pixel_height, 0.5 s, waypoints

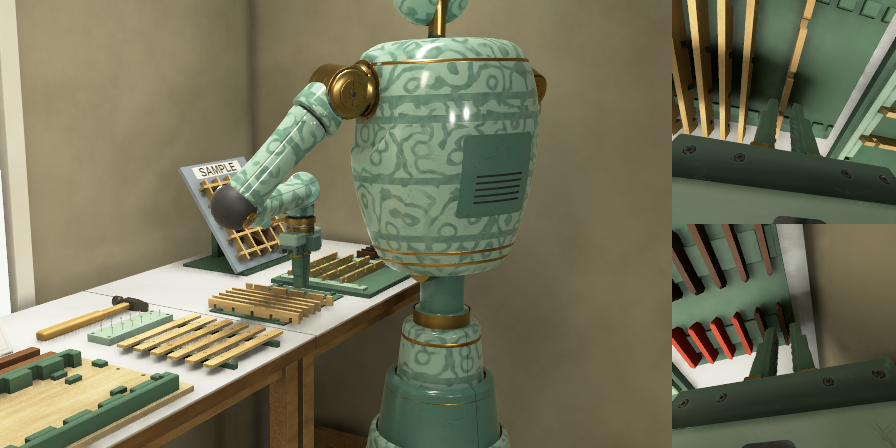R 229 523 2416, 5 100 8, 49 -9 86, 16. L -79 523 1939, 0 100 0, 50 0 87, 16. Base. Camera 569, 0 20 98, 100 0 0

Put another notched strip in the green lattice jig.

R415237046 L300290023500500501500 B500500500
